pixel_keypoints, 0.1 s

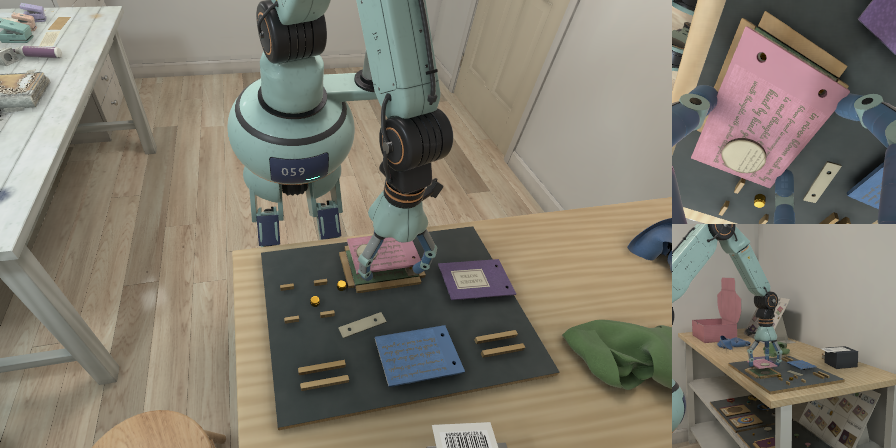R 94 60 724, -5 69 72, 21 71 -67, 97, tips 0 -65 146, 45 27 147, -45 27 147. Base. Camera 615, 4 -69 -72

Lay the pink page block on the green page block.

R561480504543520497560586511t500510501i496493500m502495500 B500500500
